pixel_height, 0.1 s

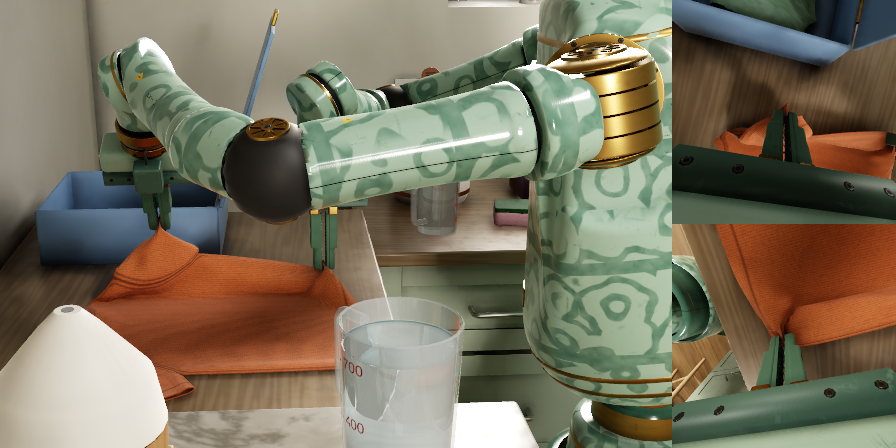R -17 422 1168, 0 100 -9, -100 0 -7, 4. L -224 361 1152, -2 91 41, 100 -1 6, 4. Base. Camera 460, 0 31 95, 100 0 0

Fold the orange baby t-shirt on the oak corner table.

R322264028495500499502 L160219093498500501502 B500500500
